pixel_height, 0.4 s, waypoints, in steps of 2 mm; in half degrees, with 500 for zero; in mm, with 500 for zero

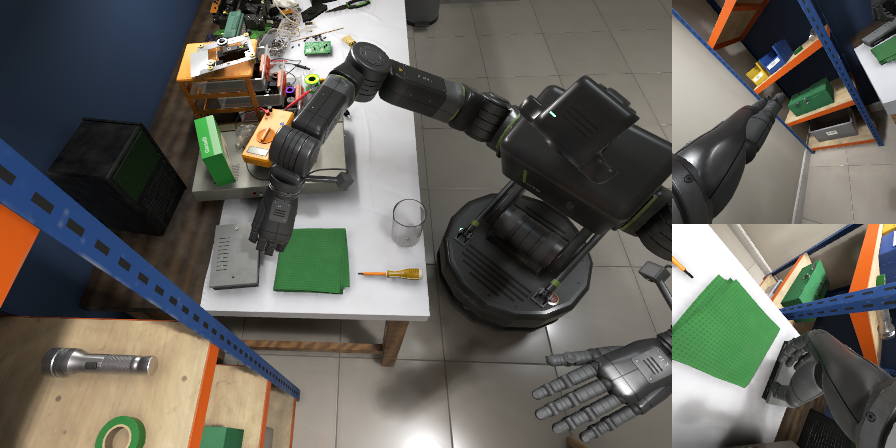R -173 689 394, -33 89 31, -18 26 -95, 34, tips 15 23 124, 21 71 125, 4 71 125, -12 72 121, -28 74 109. L 317 651 80, -39 91 -16, 84 42 34, 30, tips 56 -104 75, 27 -144 97, 5 -154 101, -18 -145 98, -39 -121 88. Camera 1530, -6 86 51, 100 7 0

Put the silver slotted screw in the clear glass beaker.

R257223418469555491499t500500500i500500500m500500500r500500501l500500499 L569385439500500500501t500500499i500500500m500499499r500500500l500498497
